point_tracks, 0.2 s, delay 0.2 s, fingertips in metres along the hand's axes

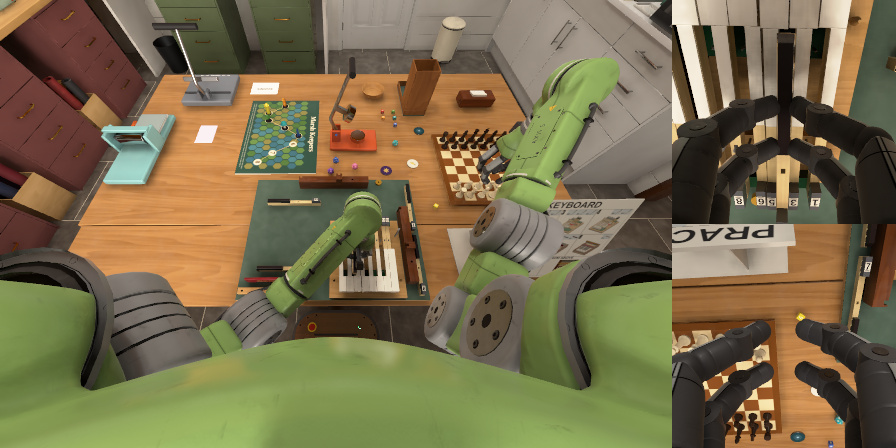R 439 -138 632, 0 45 89, -100 -1 0, 17, tips 18 -17 146, 18 17 147, -18 16 147, -18 -16 147. L 59 84 705, 1 42 91, -100 0 1, 4, tips 19 10 146, 18 -10 146, -18 -10 147, -18 10 146. Base. Head 0 63. Camera 1565, 0 -45 -89
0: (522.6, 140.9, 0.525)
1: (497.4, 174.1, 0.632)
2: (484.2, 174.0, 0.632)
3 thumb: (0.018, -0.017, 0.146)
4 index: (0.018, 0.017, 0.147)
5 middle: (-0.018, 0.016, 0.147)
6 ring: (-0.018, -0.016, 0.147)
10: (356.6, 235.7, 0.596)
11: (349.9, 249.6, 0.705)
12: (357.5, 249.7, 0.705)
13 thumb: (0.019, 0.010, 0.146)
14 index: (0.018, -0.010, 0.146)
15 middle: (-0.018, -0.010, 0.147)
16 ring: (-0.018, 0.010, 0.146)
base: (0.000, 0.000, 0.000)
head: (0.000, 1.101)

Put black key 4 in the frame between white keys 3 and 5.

0: (522.7, 140.9, 0.524)
1: (497.5, 174.1, 0.631)
2: (484.2, 174.0, 0.632)
4 index: (0.018, 0.016, 0.147)
10: (355.5, 237.6, 0.605)
11: (350.1, 250.8, 0.715)
12: (356.3, 250.8, 0.714)
13 thumb: (0.019, -0.005, 0.138)
14 index: (0.018, 0.013, 0.134)
15 middle: (-0.018, 0.015, 0.133)
16 ring: (-0.018, -0.013, 0.133)
head: (0.000, 1.098)
